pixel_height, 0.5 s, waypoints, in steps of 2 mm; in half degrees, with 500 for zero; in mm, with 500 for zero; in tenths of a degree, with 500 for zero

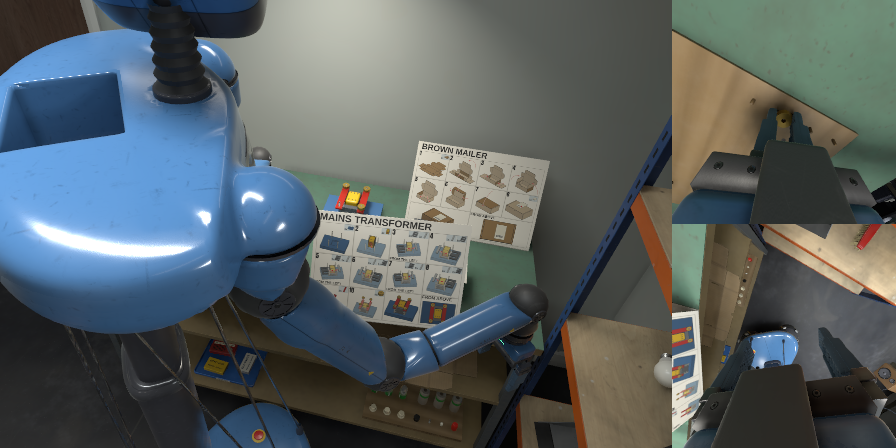R 409 939 608, 0 100 0, 38 0 -93, 94. L -209 1047 1257, 0 100 0, 1 0 -100, 22. Base. Camera 1936, 3 65 76, 100 -4 0

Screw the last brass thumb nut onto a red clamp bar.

R497365499 L269202469498455500478 B500500500
